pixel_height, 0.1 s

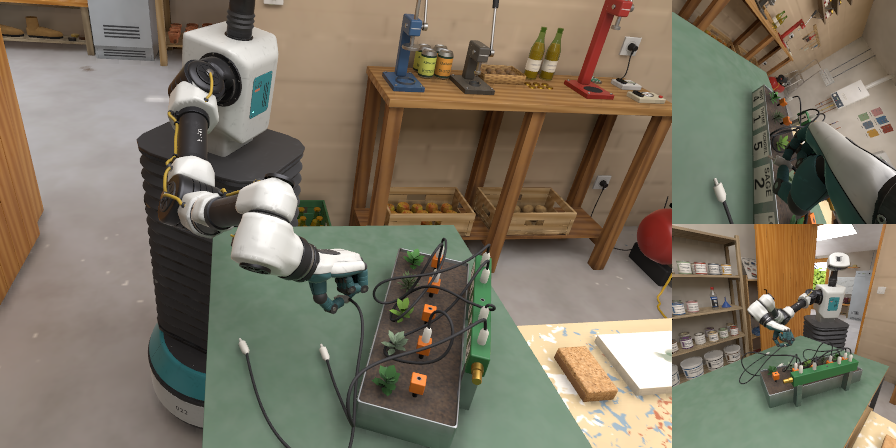R 75 584 664, 39 92 -7, 67 -23 71, 0, tips 18 36 105, 19 57 107, 7 45 62, -10 42 56, -22 41 51. Base. Camera 701, 5 54 84, 100 -9 0

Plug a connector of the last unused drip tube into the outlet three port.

R370285159486491483500t503520487i504481488m500500500r500500500l500500500 B500500500
